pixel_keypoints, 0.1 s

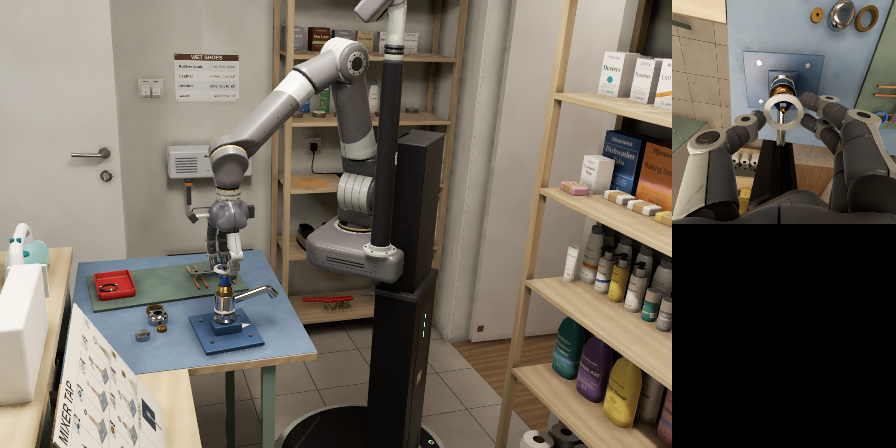R -271 102 1617, -6 94 34, -41 -33 85, 45, tips 0 -36 176, 30 29 178, 0 33 178, -30 106 172. Base. Camera 834, 5 -94 -33

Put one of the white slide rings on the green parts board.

R390474500394546505387535496t500505499i500496499m500496499r500507495 B500500500
